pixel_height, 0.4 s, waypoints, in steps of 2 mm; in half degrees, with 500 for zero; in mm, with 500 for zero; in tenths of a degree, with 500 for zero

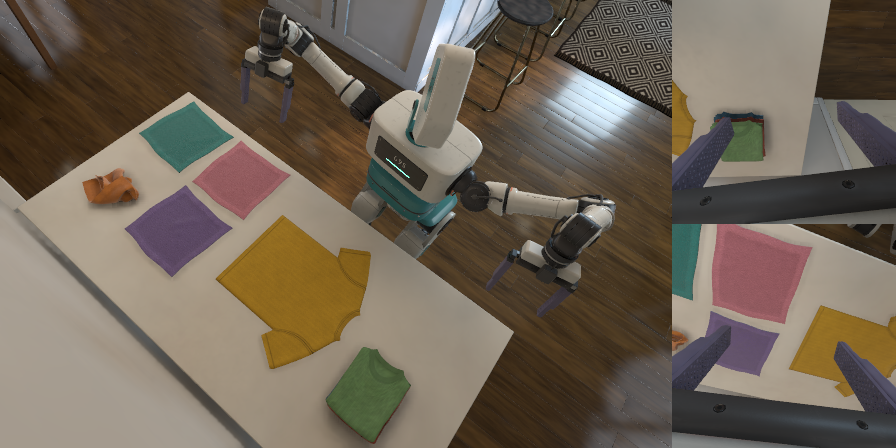R -140 949 903, -14 96 -26, 88 -1 -48, 128. L 548 968 328, -14 95 -27, 88 0 -48, 128. Base. Camera 2128, 8 88 47, 100 -9 0

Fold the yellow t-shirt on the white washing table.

R263108589500500500500 L515297580500501501500 B500500461
